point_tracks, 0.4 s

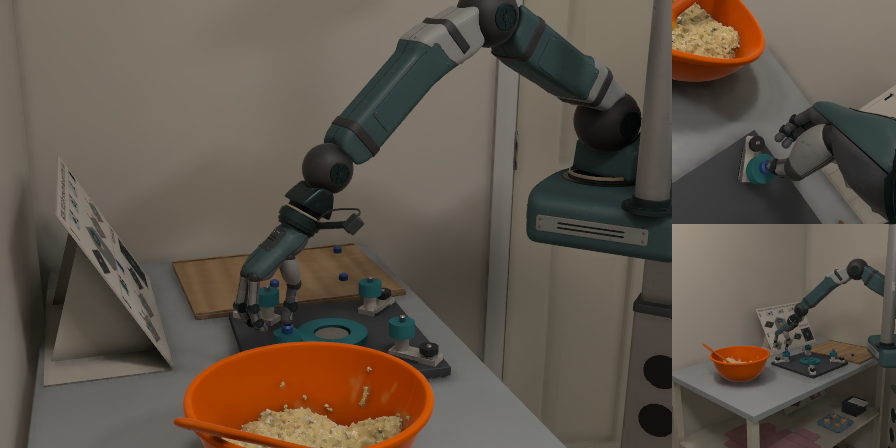R -93 141 1307, 5 95 31, -87 19 -46, 27, tips 15 25 124, 24 68 125, 7 68 126. Base. Camera 606, 0 -96 -28
0: (266.0, 241.5, 1.270)
1: (286.2, 314.5, 1.318)
2: (257.3, 322.2, 1.296)
3: (0.015, 0.025, 0.124)
4: (0.024, 0.068, 0.125)
5: (0.007, 0.068, 0.126)
base: (0.000, 0.000, 0.000)

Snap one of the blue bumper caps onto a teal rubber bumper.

0: (269.0, 238.5, 1.271)
1: (287.8, 311.7, 1.319)
2: (260.2, 318.9, 1.298)
3: (0.015, 0.027, 0.124)
4: (0.024, 0.067, 0.125)
